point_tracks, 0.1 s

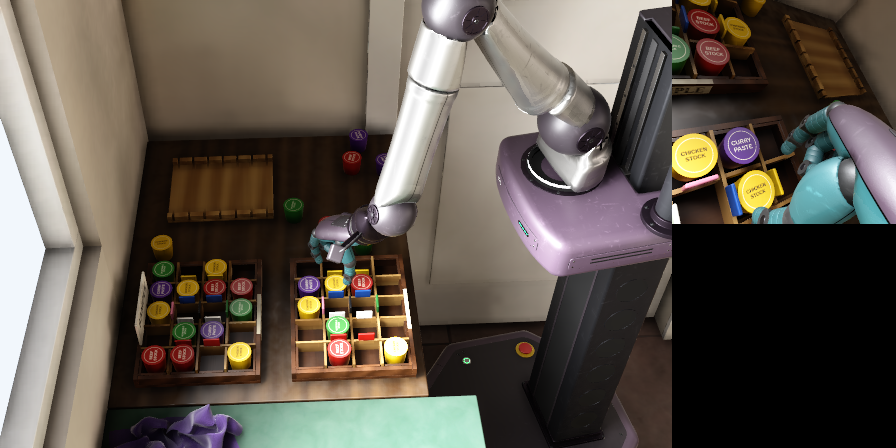R -6 78 1604, -1 70 72, -73 -49 47, 37, tips 17 10 125, 15 81 126, 6 43 74, -10 40 66, -21 39 59. Base. Camera 1287, 0 -69 -72
0: (332.0, 219.4, 1.518)
1: (343.4, 274.6, 1.591)
2: (320.1, 258.2, 1.618)
3: (0.017, 0.010, 0.125)
4: (0.015, 0.081, 0.126)
5: (0.006, 0.043, 0.074)
6: (-0.010, 0.040, 0.066)
7: (-0.021, 0.039, 0.059)
base: (0.000, 0.000, 0.000)

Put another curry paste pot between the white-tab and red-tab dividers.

0: (326.4, 194.5, 1.557)
1: (337.2, 248.2, 1.631)
2: (315.9, 235.0, 1.654)
3: (0.016, 0.014, 0.125)
4: (0.015, 0.078, 0.126)
6: (-0.010, 0.041, 0.066)
7: (-0.021, 0.039, 0.060)
